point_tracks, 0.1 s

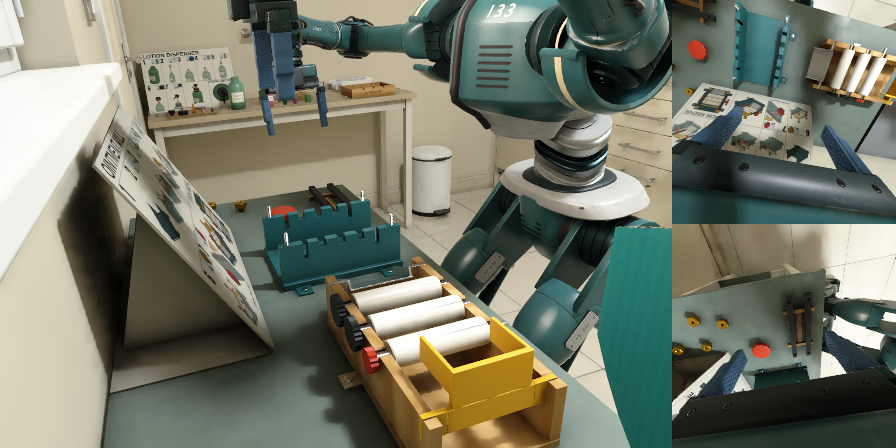R -82 -213 1084, 16 97 20, 92 -22 32, 110. L -77 -176 630, 6 92 38, 31 35 -88, 110. Base. Camera 384, -6 -92 -38
0: (287.2, 67.4, 1.061)
1: (268.0, 129.1, 1.063)
2: (324.8, 120.0, 1.106)
10: (263.1, -22.7, 0.584)
11: (285.2, 89.0, 0.573)
12: (264.4, 78.2, 0.688)
base: (0.000, 0.000, 0.000)

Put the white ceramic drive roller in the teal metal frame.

0: (287.6, 66.6, 1.040)
1: (267.0, 129.5, 1.051)
2: (325.1, 120.3, 1.090)
10: (263.1, -22.5, 0.584)
11: (285.2, 89.3, 0.573)
12: (264.3, 78.4, 0.688)
